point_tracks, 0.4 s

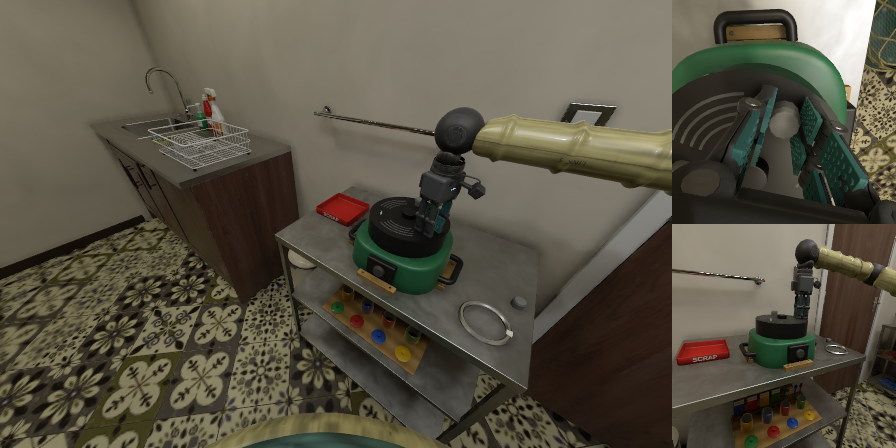R 242 3 580, 0 80 60, -84 33 -44, 26. Camera 529, 0 -80 -60
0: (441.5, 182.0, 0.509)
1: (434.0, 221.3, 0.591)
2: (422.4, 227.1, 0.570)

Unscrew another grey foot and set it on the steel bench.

0: (440.5, 181.6, 0.509)
1: (432.4, 218.4, 0.600)
2: (422.6, 229.8, 0.561)
